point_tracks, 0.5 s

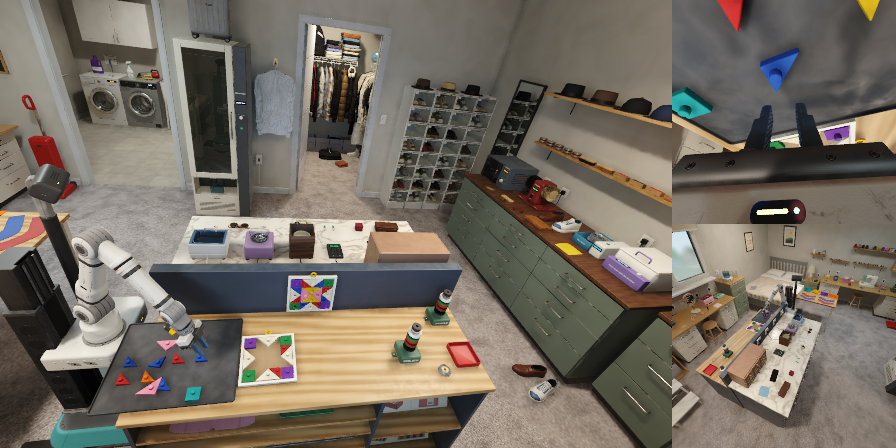R -554 523 1283, 32 83 46, 12 -52 85, 26. Base. Camera 1255, 13 -84 -53
0: (186.7, 329.1, 1.227)
1: (199.4, 353.2, 1.263)
2: (204.8, 343.7, 1.302)
base: (0.000, 0.000, 0.000)

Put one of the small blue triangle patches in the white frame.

0: (181.5, 333.0, 1.232)
1: (194.8, 356.7, 1.268)
2: (200.0, 347.1, 1.307)
